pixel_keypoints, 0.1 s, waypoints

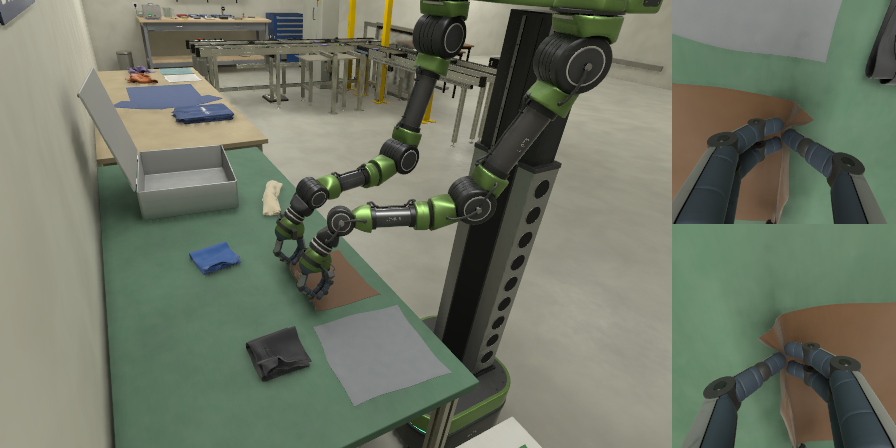R -145 113 1311, -5 86 51, 90 -18 40, 0, tips 0 -7 142, 12 9 145, -12 9 145. L -61 197 1177, -5 86 51, -88 20 -42, 0, tips 0 7 142, 12 -9 145, -12 -8 145. Base. Camera 817, 4 -86 -51

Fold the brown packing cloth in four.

R464490502458540499463539500t500512494i500488495m500489495 L491536502482589498489587499t500487494i500512494m500511495 B499500500
